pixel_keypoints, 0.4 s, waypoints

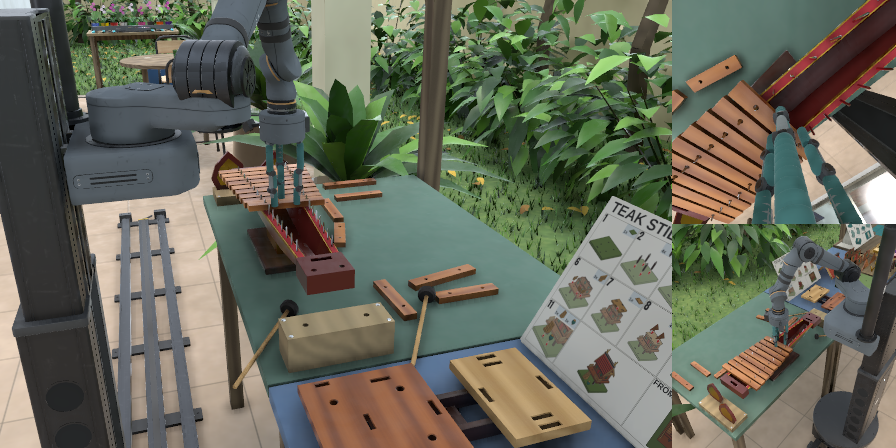R -119 -61 1394, -1 93 38, 30 36 -88, 44. Base. Camera 614, 0 -93 -38

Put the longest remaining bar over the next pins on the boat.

R446380498444448502452464495 B500500500
